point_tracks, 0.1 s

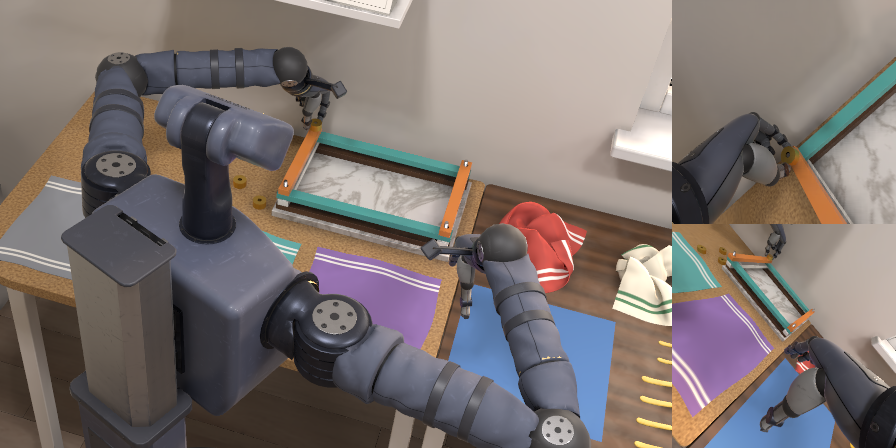R 212 104 1679, -8 72 69, -4 -69 72, 96, tips 15 -12 123, 21 106 124, 4 106 125, -13 107 122, -28 104 102. L -45 -215 2076, -8 72 69, -44 60 -67, 6, tips 6 -32 124, 20 -63 126, 7 -44 70, -10 -40 63, -21 -40 57. Base. Camera 2144, 8 -72 -69
0: (472.3, 233.6, 1.597)
1: (464.6, 310.0, 1.637)
2: (455.5, 259.7, 1.721)
3: (0.015, -0.012, 0.123)
4: (0.021, 0.106, 0.124)
5: (0.004, 0.106, 0.125)
6: (-0.013, 0.107, 0.122)
7: (-0.028, 0.104, 0.102)
10: (317.0, 73.4, 1.993)
11: (310.4, 123.8, 2.068)
12: (316.1, 117.3, 2.085)
13: (0.006, -0.032, 0.124)
14: (0.020, -0.063, 0.126)
15: (0.007, -0.044, 0.070)
16: (-0.010, -0.040, 0.063)
17: (-0.021, -0.040, 0.057)
base: (0.000, 0.000, 0.000)

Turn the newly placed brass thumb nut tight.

0: (472.4, 233.9, 1.596)
1: (464.7, 310.3, 1.637)
2: (455.6, 259.9, 1.721)
10: (317.6, 74.0, 1.992)
11: (311.7, 123.7, 2.068)
12: (316.1, 118.7, 2.081)
13: (0.010, -0.049, 0.121)
14: (0.022, -0.045, 0.120)
